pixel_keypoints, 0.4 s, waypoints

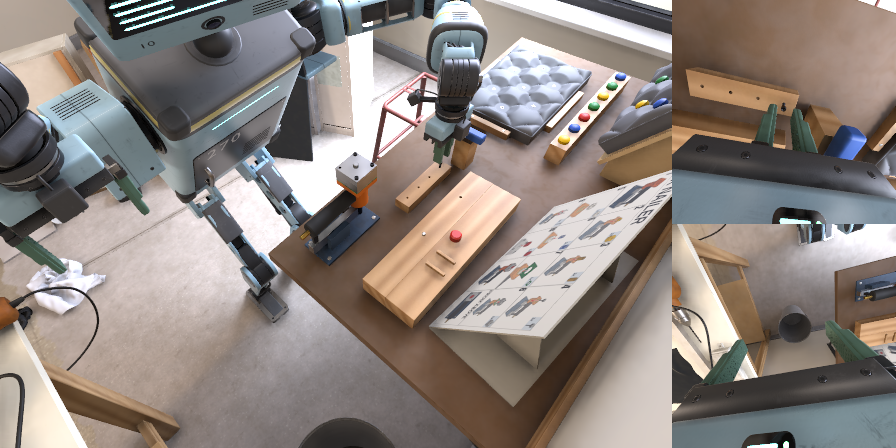R -308 12 520, 8 57 82, 70 -62 36, 110. L 251 -165 947, 7 57 82, 70 -61 37, 21. Base. Camera 768, -8 -57 -82

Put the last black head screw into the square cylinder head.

R200418500 L611346517608397515598411515 B500500500
